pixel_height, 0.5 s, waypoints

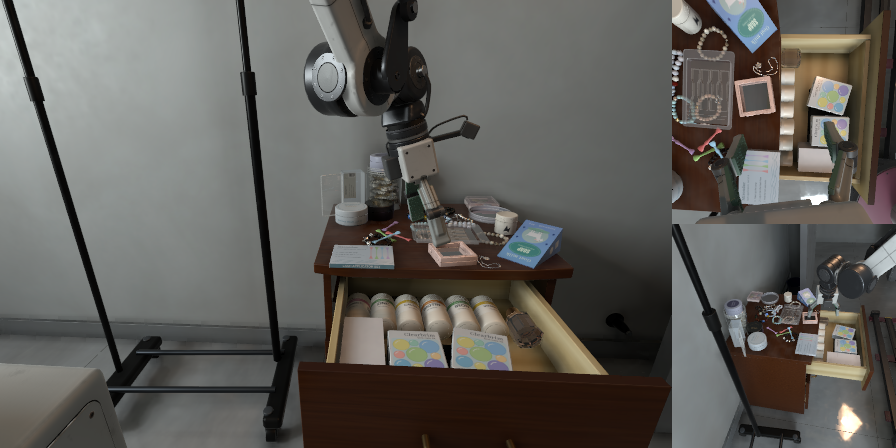R 154 221 564, 26 96 2, 10 -1 -100, 105. Base. Camera 441, -1 35 94, 100 3 0

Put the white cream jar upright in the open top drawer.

R366197227504429497494 B500500500
